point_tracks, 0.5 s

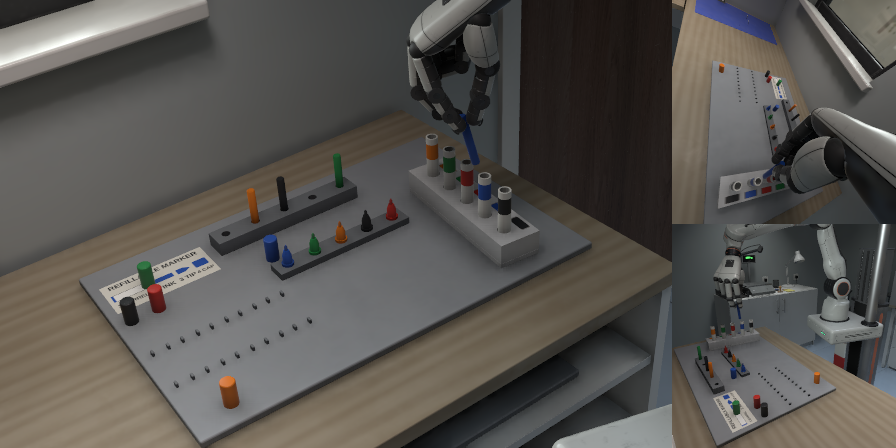R 171 -147 1329, 23 81 54, -97 12 23, 1, tips 21 55 177, 34 75 179, 9 80 178, -14 57 90, -30 56 81. Base. Camera 858, -9 -82 -56
0: (448.2, 30.3, 1.265)
1: (471.2, 111.6, 1.327)
2: (455.5, 113.9, 1.332)
3: (0.021, 0.055, 0.177)
4: (0.034, 0.075, 0.179)
5: (0.009, 0.080, 0.178)
6: (-0.014, 0.057, 0.090)
7: (-0.030, 0.056, 0.081)
base: (0.000, 0.000, 0.000)

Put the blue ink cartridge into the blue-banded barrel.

0: (462.5, 37.5, 1.265)
1: (481.4, 119.2, 1.328)
2: (466.4, 120.9, 1.332)
3: (0.021, 0.058, 0.176)
4: (0.033, 0.074, 0.178)
5: (0.009, 0.079, 0.177)
6: (-0.015, 0.058, 0.090)
7: (-0.029, 0.056, 0.082)
